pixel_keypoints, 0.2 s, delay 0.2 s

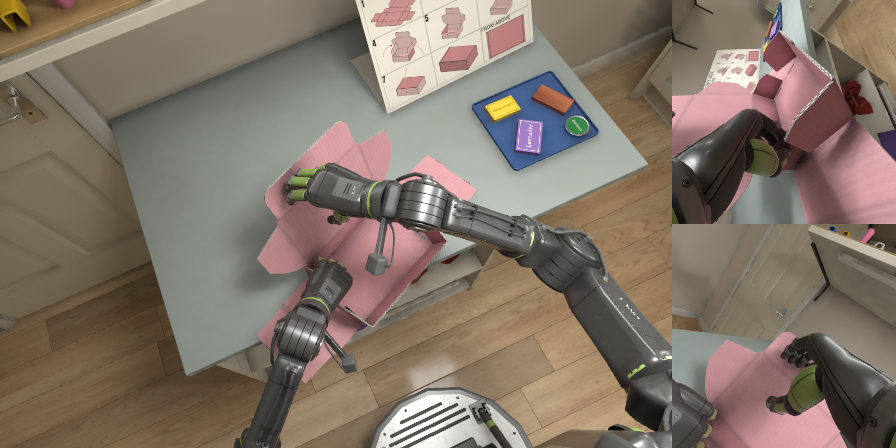R -40 -27 856, -34 18 92, -85 -47 -23, 64, tips 15 7 125, 21 86 126, 4 87 125, -12 86 122, -27 86 110. L -17 122 1005, -20 3 98, -65 74 -16, 0, tips 16 -47 120, 22 -59 125, 3 -56 123, -13 -54 121, -28 -56 109. Base. Camera 1867, -9 -38 -92

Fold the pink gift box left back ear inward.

R474429566475471558433436557t500500500i500500500m500499500r500502499l499504498 L503599514487597512494586512t504472482i497521490m501509496r501504498l500500500 B500500500
